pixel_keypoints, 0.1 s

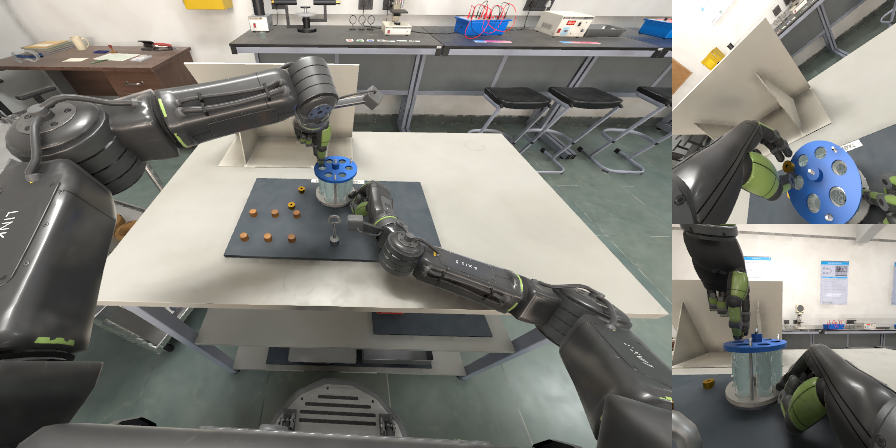R 41 -67 598, -52 -9 85, 35 -93 11, 0, tips 21 44 81, 17 51 125, 6 43 74, -10 41 66, -22 39 60. L -38 -166 567, -1 60 80, 14 79 -60, 21, tips 15 -29 124, 23 -64 125, 6 -65 125, -10 -40 65, -22 -39 59. Base. Head 2 48. Camera 1274, 0 -67 -74

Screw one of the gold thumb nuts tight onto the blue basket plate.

R548460511513469508516454510t500500500i499503500m500500500r500499501l500500501 L484322508487402511481391497t500500500i500499500m500500500r500500500l500500500 B500500500
